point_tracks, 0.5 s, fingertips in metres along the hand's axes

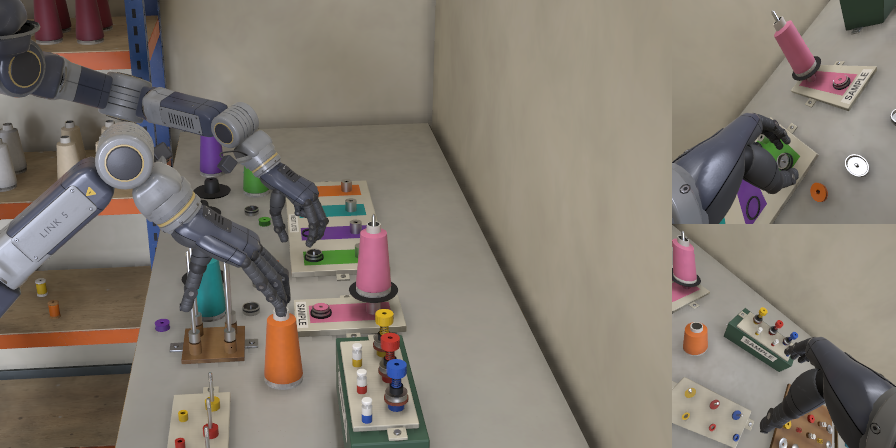R -130 98 1255, 1 91 42, 100 -4 6, 96, tips 15 -12 123, 21 106 124, 4 106 125, -13 107 122, -28 104 102. L -72 24 1846, 5 91 40, -94 -9 33, 38, tips 15 -20 124, 24 -74 125, 6 -73 126, -10 -41 62, -21 -40 56. Base. Camera 1693, -1 -91 -41
0: (227.1, 213.5, 1.206)
1: (186.2, 302.0, 1.252)
2: (278.2, 298.2, 1.259)
3 thumb: (0.015, -0.012, 0.123)
4 index: (0.021, 0.106, 0.124)
5 middle: (0.004, 0.106, 0.125)
6 ring: (-0.013, 0.107, 0.122)
7 little: (-0.028, 0.104, 0.102)
10: (291.9, 175.7, 1.798)
11: (282.1, 234.4, 1.856)
12: (311.0, 237.4, 1.836)
13 thumb: (0.015, -0.020, 0.124)
14 index: (0.024, -0.074, 0.125)
15 middle: (0.006, -0.073, 0.126)
16 ring: (-0.010, -0.041, 0.062)
17 little: (-0.021, -0.040, 0.056)
base: (0.000, 0.000, 0.000)

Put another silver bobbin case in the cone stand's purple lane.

0: (226.9, 213.7, 1.205)
1: (186.1, 302.2, 1.252)
2: (278.1, 298.4, 1.259)
10: (254.4, 189.0, 1.747)
11: (244.1, 250.4, 1.799)
12: (276.1, 250.5, 1.791)
15 middle: (0.006, -0.073, 0.125)
16 ring: (-0.010, -0.041, 0.065)
17 little: (-0.021, -0.039, 0.059)
